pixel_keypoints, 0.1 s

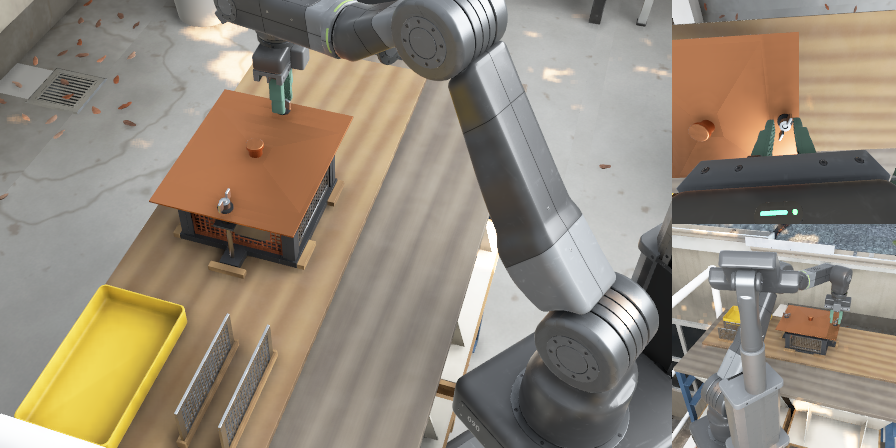R -88 -203 1402, 1 68 73, 29 -70 65, 26. Camera 1894, -1 -68 -73

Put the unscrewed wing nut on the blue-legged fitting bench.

R442221500444319506448308494
